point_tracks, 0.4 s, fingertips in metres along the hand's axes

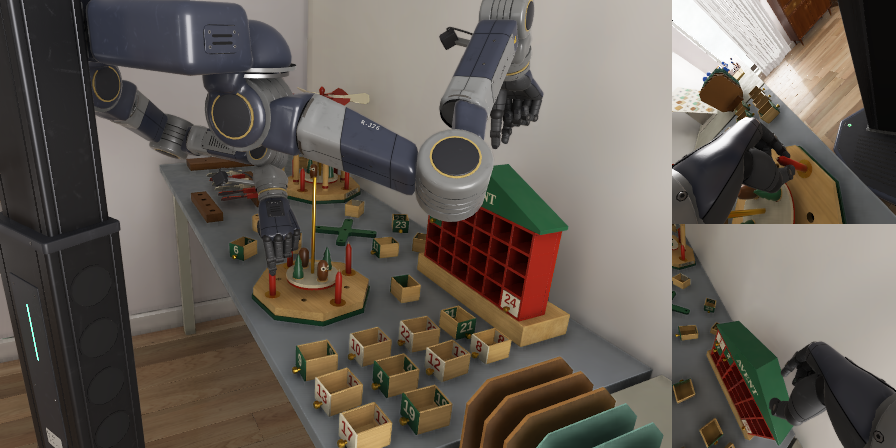R 302 -157 961, -4 93 37, 57 -28 77, 22, tips 15 21 124, 15 73 126, 7 43 74, -10 40 66, -21 39 59. L -130 88 1068, 0 93 36, -25 -35 90, 1, tips 15 -35 124, 16 -57 125, 7 -45 63, -10 -42 56, -22 -41 51. Base. Camera 568, 4 -93 -37
0: (510.3, 69.3, 0.917)
1: (496.1, 139.2, 0.944)
2: (503.8, 135.6, 0.977)
3 thumb: (0.015, 0.021, 0.124)
4 index: (0.015, 0.073, 0.126)
5 middle: (0.007, 0.043, 0.074)
6 ring: (-0.010, 0.040, 0.066)
7 little: (-0.021, 0.039, 0.059)
10: (268.5, 210.5, 1.025)
11: (270.4, 263.9, 1.077)
12: (271.9, 268.4, 1.058)
13 thumb: (0.015, -0.035, 0.124)
14 index: (0.016, -0.057, 0.125)
15 middle: (0.007, -0.045, 0.063)
16 ring: (-0.010, -0.042, 0.056)
17 little: (-0.022, -0.041, 0.051)
base: (0.000, 0.000, 0.000)

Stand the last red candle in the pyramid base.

0: (510.4, 69.4, 0.917)
1: (496.1, 139.3, 0.944)
2: (503.8, 135.6, 0.977)
4 index: (0.016, 0.073, 0.125)
6 ring: (-0.010, 0.040, 0.065)
10: (268.4, 218.2, 1.031)
11: (270.4, 270.9, 1.084)
12: (271.7, 275.2, 1.066)
13 thumb: (0.020, -0.064, 0.111)
14 index: (0.022, -0.029, 0.111)
16 ring: (-0.010, -0.043, 0.056)
17 little: (-0.021, -0.041, 0.051)
